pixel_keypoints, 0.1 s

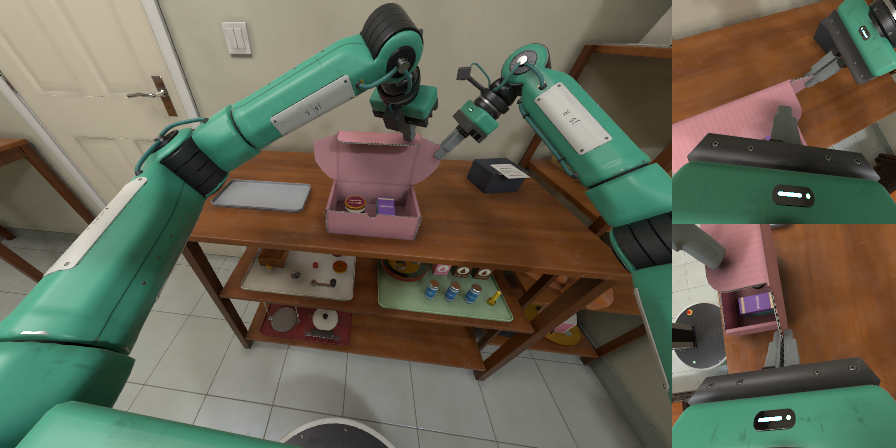R 261 -180 568, -54 58 61, 14 -65 75, 3. L 163 -199 499, 41 26 87, 77 42 -49, 0. Base. Head 8 40. Camera 405, 0 -76 -65

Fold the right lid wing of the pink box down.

R645330502602395506600391496 L559334578572388562564385561 E500500
